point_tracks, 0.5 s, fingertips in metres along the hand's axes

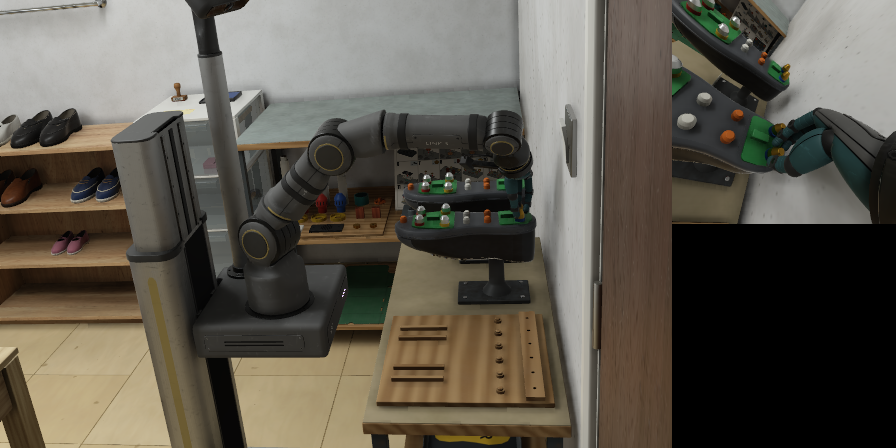R 357 -27 1540, 10 92 38, 52 -37 77, 14, tips 13 25 105, 20 50 105, 5 55 105. Base. Camera 790, -11 -92 -38
0: (517.2, 150.2, 1.495)
1: (515.2, 212.3, 1.527)
2: (521.4, 206.0, 1.553)
3 thumb: (0.013, 0.025, 0.105)
4 index: (0.020, 0.050, 0.105)
5 middle: (0.005, 0.055, 0.105)
base: (0.000, 0.000, 0.000)

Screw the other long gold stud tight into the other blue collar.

0: (517.1, 150.7, 1.496)
1: (512.6, 209.9, 1.542)
2: (523.1, 209.4, 1.539)
3 thumb: (0.013, 0.035, 0.103)
4 index: (0.019, 0.046, 0.103)
5 middle: (0.005, 0.051, 0.104)
